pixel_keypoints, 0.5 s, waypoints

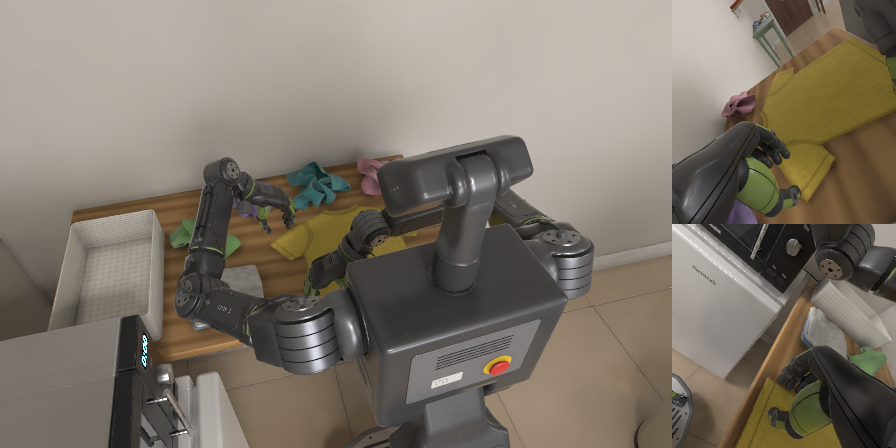R -16 176 1136, 4 71 71, -97 18 -13, 31, tips 15 24 124, 21 70 126, 4 70 125, -12 70 122, -27 72 109. L -149 5 1254, 3 71 70, -92 29 -26, 37, tips 15 -21 124, 21 -73 125, 4 -73 125, -12 -74 122, -27 -76 109. Base. Camera 1863, -3 -71 -71

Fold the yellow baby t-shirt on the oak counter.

R488565505501611504482616505t500500499i500500500m500500500r500500500l500500500 L441470527434524528458517524t500500500i500500500m500500500r500500500l500500500
